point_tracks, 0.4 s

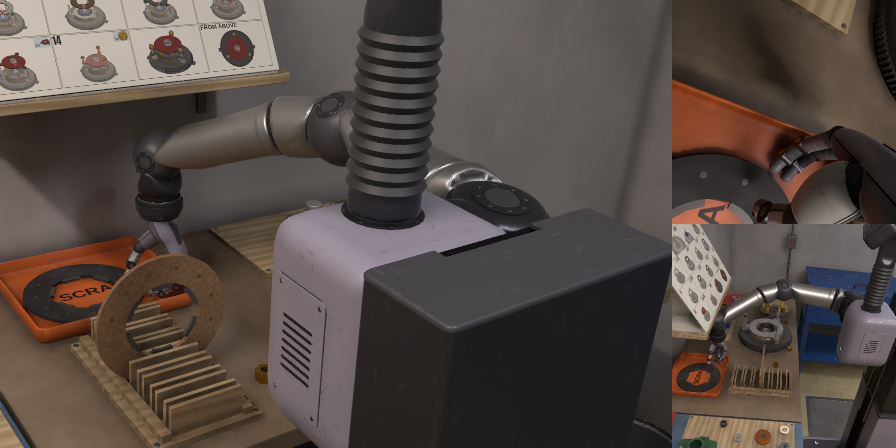R -284 81 1339, -65 72 26, 75 56 35, 26, tips 13 21 104, 20 59 105, 5 61 104, -9 34 54. Base. Camera 676, 8 -91 -41
0: (190.4, 219.6, 1.308)
1: (127.1, 270.0, 1.331)
2: (153.4, 287.1, 1.347)
3: (0.013, 0.021, 0.104)
4: (0.020, 0.059, 0.105)
5: (0.005, 0.061, 0.104)
6: (-0.009, 0.034, 0.054)
base: (0.000, 0.000, 0.000)

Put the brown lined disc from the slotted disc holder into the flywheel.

0: (190.0, 216.1, 1.307)
1: (128.5, 268.2, 1.331)
2: (153.7, 284.0, 1.346)
4: (0.020, 0.058, 0.106)
5: (0.006, 0.059, 0.105)
6: (-0.009, 0.034, 0.055)
